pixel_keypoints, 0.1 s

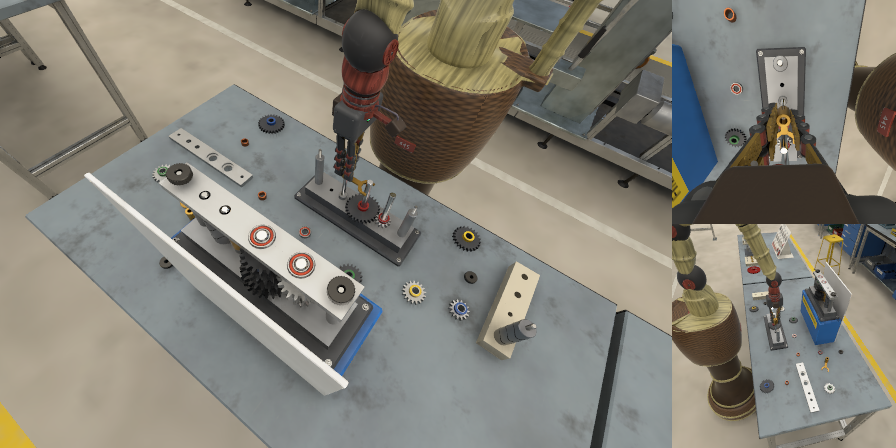R 28 -130 680, -8 50 86, 58 -68 45, 20. Base. Camera 675, 8 -51 -86

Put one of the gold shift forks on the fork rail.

R516370543507431543512424530 B500500500
